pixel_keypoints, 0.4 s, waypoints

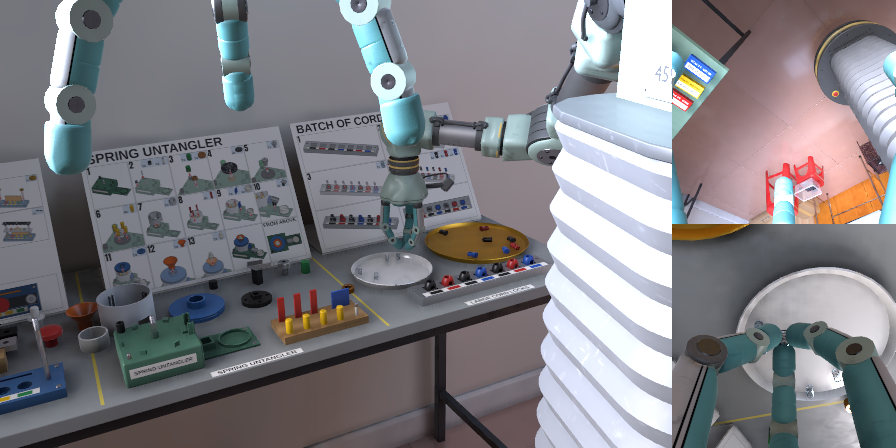R 141 36 1335, 5 94 35, -38 34 -86, 5, tips 0 -11 147, 9 5 147, -9 5 147. L -47 -54 318, 5 94 34, -15 -33 93, 142, tips 0 82 147, 71 -41 147, -71 -41 147. Base. Camera 553, -5 -94 -34

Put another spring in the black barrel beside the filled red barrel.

R607432468606517467604521470t500501500i497498498m503499499 L376066498402298499407390499 B500500500
